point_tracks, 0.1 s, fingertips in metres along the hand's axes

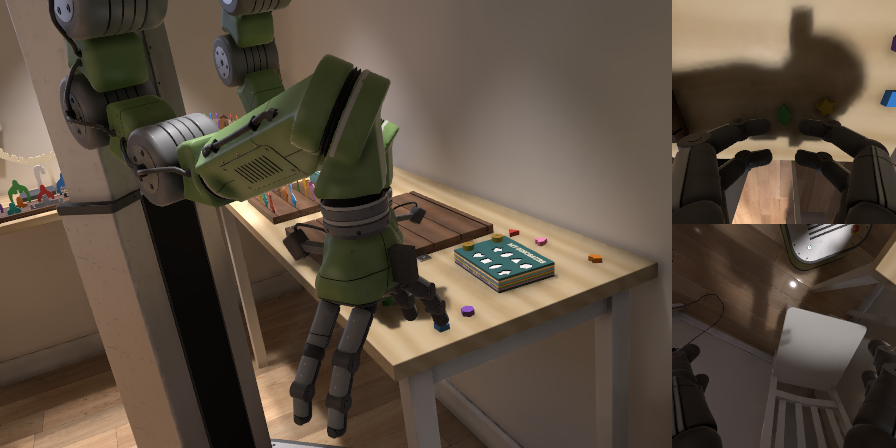R 42 141 586, 15 93 34, 59 -36 73, 126, tips 19 -94 133, 18 94 134, -18 95 134, -18 -94 134. L 69 115 989, 7 95 30, 39 26 -89, 26, tips 19 21 130, 18 -21 131, -18 -20 130, -18 20 130. Base. Camera 454, -16 -93 -34
0: (361.4, 255.4, 0.545)
1: (334.5, 412.5, 0.533)
2: (415.4, 331.0, 0.639)
3 thumb: (0.019, -0.094, 0.133)
4 index: (0.018, 0.094, 0.134)
5 middle: (-0.018, 0.095, 0.134)
6 ring: (-0.018, -0.094, 0.134)
10: (373.5, 223.7, 0.952)
11: (383.4, 298.5, 0.968)
12: (370.9, 288.5, 1.009)
13 thumb: (0.019, 0.021, 0.130)
14 index: (0.018, -0.021, 0.131)
15 middle: (-0.018, -0.020, 0.130)
16 ring: (-0.018, 0.020, 0.130)
base: (0.000, 0.000, 0.000)

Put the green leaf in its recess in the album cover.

0: (361.5, 255.7, 0.545)
1: (334.5, 412.7, 0.533)
2: (415.5, 331.2, 0.639)
5 middle: (-0.018, 0.094, 0.134)
6 ring: (-0.018, -0.094, 0.133)
10: (373.9, 226.3, 0.954)
11: (384.0, 301.0, 0.970)
12: (370.9, 291.0, 1.010)
16 ring: (-0.018, 0.020, 0.131)
